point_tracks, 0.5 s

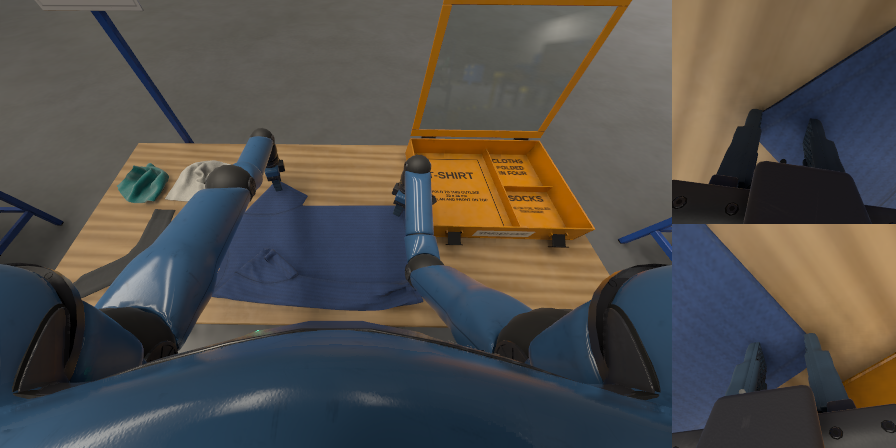R 248 -60 876, 0 50 86, 51 -74 43, 37. L -244 -169 940, 1 50 87, 21 85 -49, 40. Base. Head 0 60. Camera 746, 0 -50 -87
0: (406.8, 188.0, 0.773)
1: (395.5, 212.8, 0.864)
2: (401.1, 202.4, 0.889)
10: (269.5, 161.8, 0.836)
11: (277.5, 188.3, 0.925)
12: (276.3, 177.5, 0.954)
base: (0.000, 0.000, 0.000)
head: (0.001, 1.048)

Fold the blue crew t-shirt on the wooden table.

0: (406.5, 189.0, 0.777)
1: (395.2, 213.6, 0.868)
2: (400.8, 203.2, 0.893)
10: (269.9, 162.4, 0.837)
11: (277.6, 188.6, 0.927)
12: (276.4, 178.3, 0.955)
head: (0.003, 1.046)
